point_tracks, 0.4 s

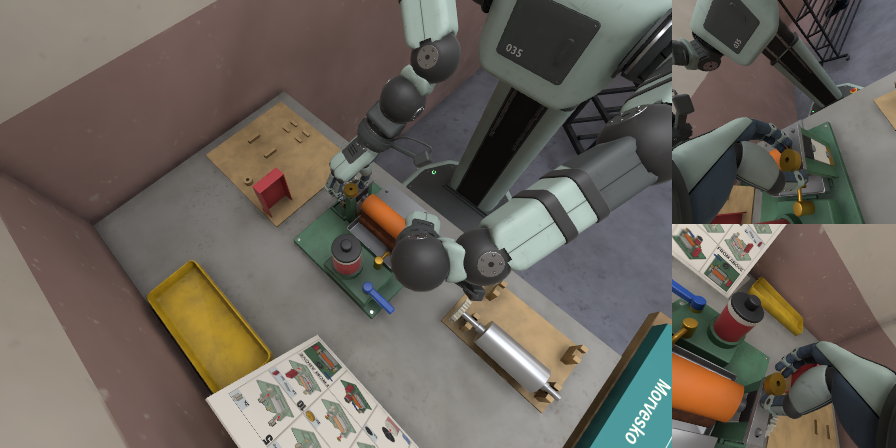R 29 -68 655, 4 43 90, -90 40 -15, 35, tips 12 15 105, 20 63 106, 6 63 105, -8 34 55. L 150 41 600, 4 43 90, -31 87 -40, 36, tips 13 -15 105, 20 -64 105, 6 -64 106, -8 -34 55. Base. Camera 715, -5 -43 -90
0: (349.7, 150.0, 0.547)
1: (362.1, 182.9, 0.659)
2: (337.2, 193.7, 0.651)
3: (0.012, 0.015, 0.105)
4: (0.020, 0.063, 0.106)
5: (0.006, 0.063, 0.105)
6: (-0.008, 0.034, 0.055)
10: (433.5, 216.1, 0.492)
11: (414.9, 259.7, 0.589)
12: (421.2, 232.1, 0.611)
13: (0.013, -0.015, 0.105)
14: (0.020, -0.064, 0.105)
15: (0.006, -0.064, 0.106)
16: (-0.008, -0.034, 0.055)
base: (0.000, 0.000, 0.000)

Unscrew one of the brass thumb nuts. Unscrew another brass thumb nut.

0: (350.3, 150.5, 0.546)
1: (364.1, 186.4, 0.656)
2: (336.4, 190.7, 0.654)
10: (432.6, 215.8, 0.491)
11: (410.3, 257.6, 0.591)
12: (424.9, 233.5, 0.609)
14: (0.020, -0.063, 0.105)
15: (0.006, -0.064, 0.105)
